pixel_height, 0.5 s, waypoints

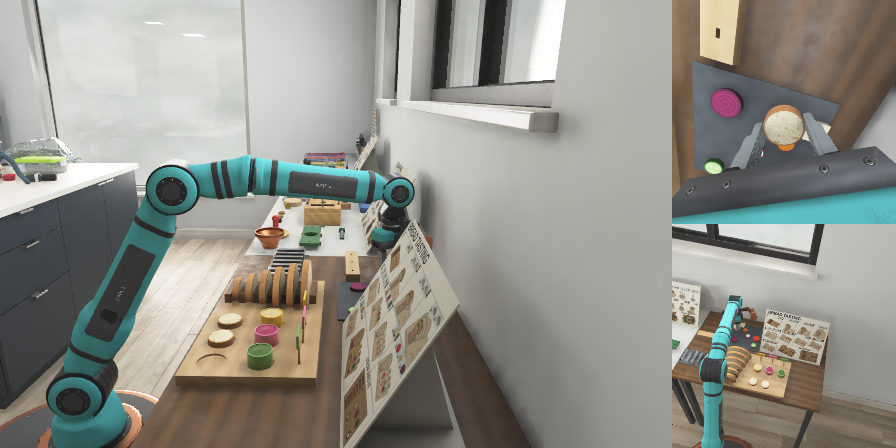R 158 461 1156, 0 100 0, 87 0 49, 53. Base. Camera 520, 0 27 96, 100 -1 0

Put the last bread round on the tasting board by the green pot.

R386253111500500500496 B500500500
